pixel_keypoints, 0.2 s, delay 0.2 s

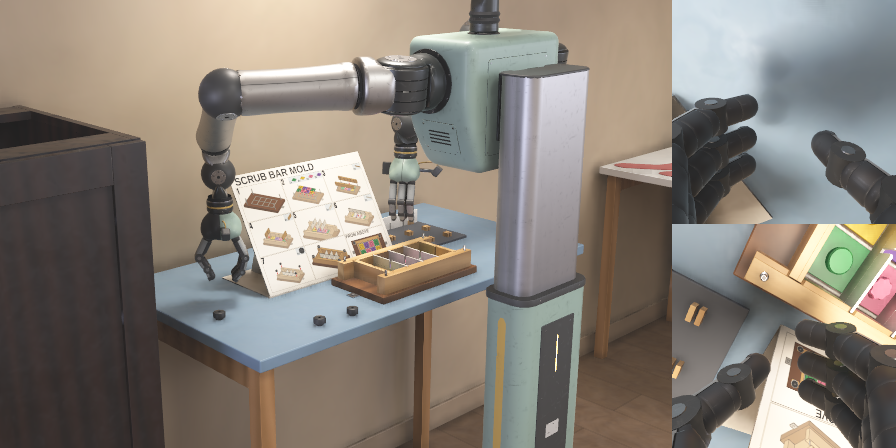R 174 -27 2462, -2 98 22, -23 21 -95, 18, tips 0 -18 145, 23 16 146, 0 17 146, -23 16 146. L -259 111 2193, 1 96 28, -99 6 -16, 36, tips 0 28 145, 23 -26 146, 0 -26 146, -23 -26 146. Base. Camera 1638, -1 -96 -28

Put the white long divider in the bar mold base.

R570400543567463545572468543t500500500i500501499m500500500r500500500 L385496500373572500400569500t500500501i500499500m500500500r500500500 B500500500
